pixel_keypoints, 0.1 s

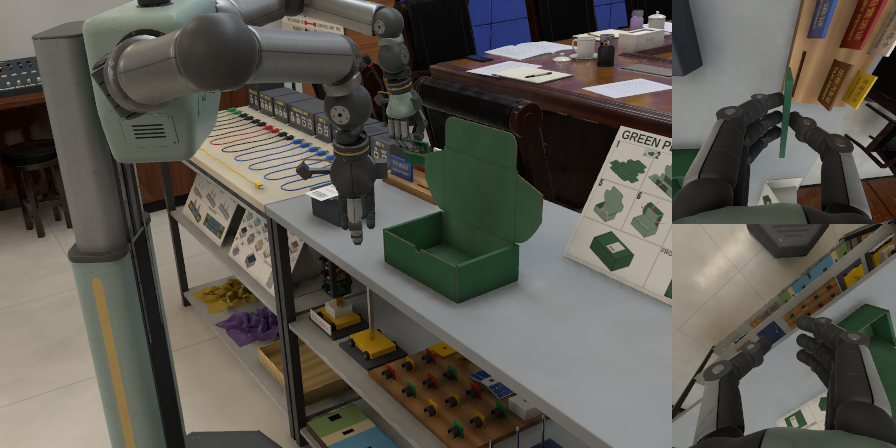R 38 7 1347, 8 84 54, 4 -54 84, 28, tips 0 -24 145, 23 23 146, 0 22 147, -23 22 146. L 198 -204 1954, 26 85 46, 74 -48 47, 3, tips 0 12 144, 23 -9 147, 0 -8 147, -23 -8 147. Base. Camera 738, -7 -92 -38

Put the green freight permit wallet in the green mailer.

R517416500521515502522496499t500500500i500500499m500500500r500499499 L565316487575382484571386485t500491496i500505498m500507497r500505498 B500500500
